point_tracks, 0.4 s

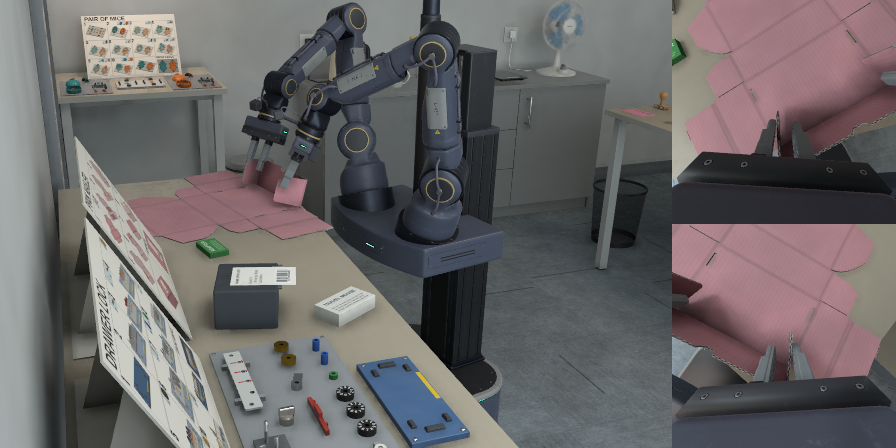R -216 -156 2077, -31 95 1, -90 -30 32, 22. L -125 -103 1942, -44 88 19, 1 -20 98, 22. Base. Camera 659, 1 -93 -35
0: (267.3, 121.0, 2.076)
1: (260.3, 166.3, 2.070)
2: (246.3, 162.0, 2.083)
10: (305.3, 137.6, 1.919)
11: (285.1, 180.0, 1.963)
12: (283.8, 182.6, 1.921)
base: (0.000, 0.000, 0.000)

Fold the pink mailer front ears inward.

0: (269.0, 107.7, 2.073)
1: (264.4, 154.4, 2.055)
2: (242.0, 146.2, 2.101)
10: (310.1, 124.4, 1.907)
11: (286.2, 165.8, 1.962)
12: (292.9, 172.4, 1.884)
